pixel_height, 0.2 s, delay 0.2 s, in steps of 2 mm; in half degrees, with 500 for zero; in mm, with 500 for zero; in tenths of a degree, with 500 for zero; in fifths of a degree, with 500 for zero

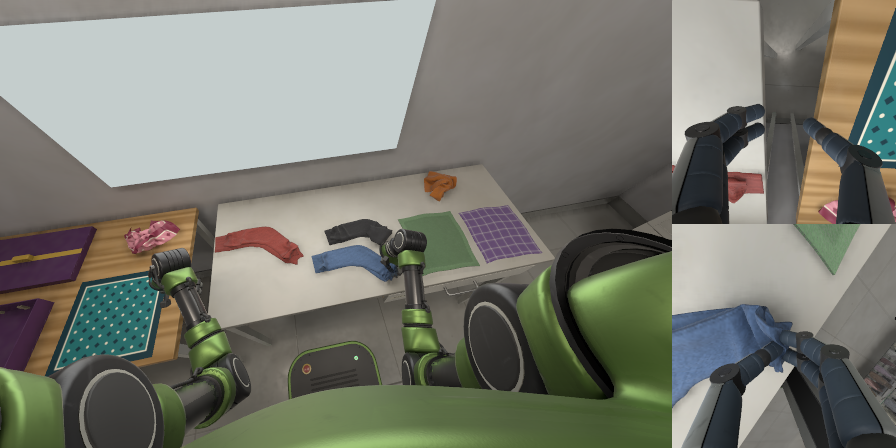R 224 852 333, 24 95 -20, 73 -31 -61, 0, tips 0 -9 145, 12 4 147, -12 4 147. L -523 818 245, 0 100 0, -99 0 -15, 42, tips 0 30 145, 12 -29 147, -12 -29 147. Base. Head -11 57. Camera 1701, 0 84 54, 100 0 0

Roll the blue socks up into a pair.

R387267422480500476500t500526485i500480489m500480489 L187290441500500500501t500500500i500500500m500500500 B500500500
